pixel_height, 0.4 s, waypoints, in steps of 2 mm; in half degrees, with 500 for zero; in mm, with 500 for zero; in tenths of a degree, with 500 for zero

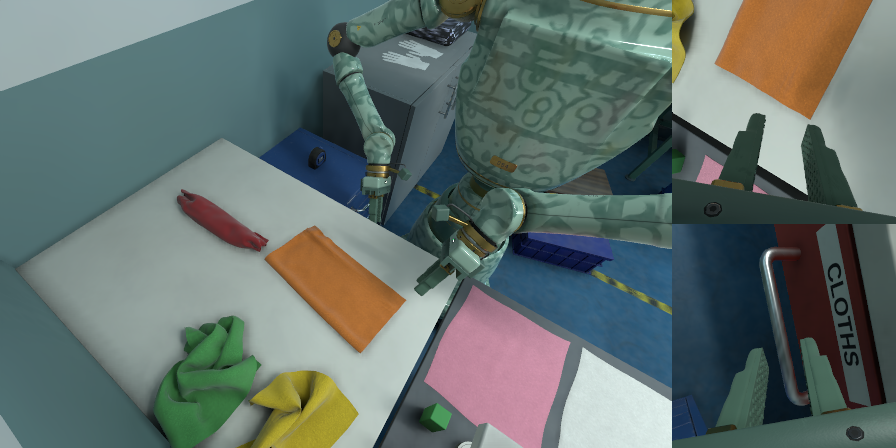R 139 683 544, 0 77 -64, -47 -57 -68, 27. L 196 550 273, -56 78 -29, 38 55 75, 30. Base. Camera 1405, 3 79 61, 100 -4 0

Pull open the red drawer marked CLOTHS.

R373234343497500502500 L422283428 B500500500
